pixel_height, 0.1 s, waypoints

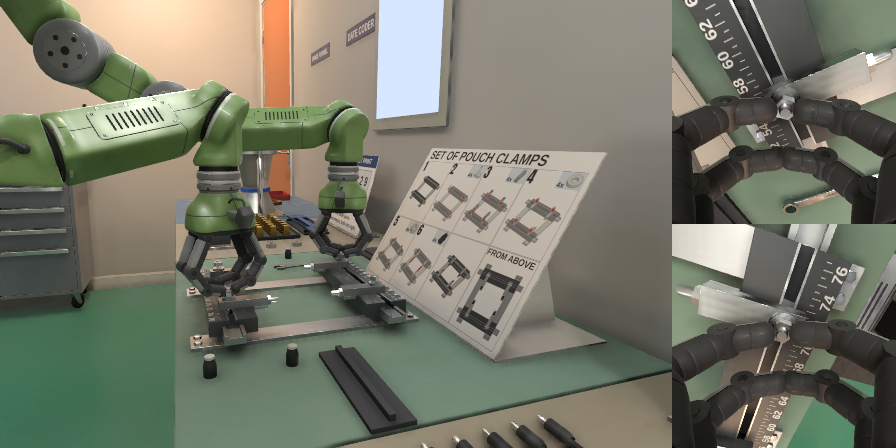R -164 216 629, 0 100 0, -78 0 -63, 8, tips 19 -13 130, 18 11 131, -18 6 129, -18 -6 129. L 14 218 859, 0 100 0, -99 0 10, 9, tips 18 13 130, 18 -12 130, -18 -6 130, -18 6 130. Base. Camera 273, 0 18 98, 100 -1 0

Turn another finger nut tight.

R230291056500578500492t500507496i500488493m500492495r500508495 L347256055500578500491t500494496i500511494m500508495r500492495 B500500500
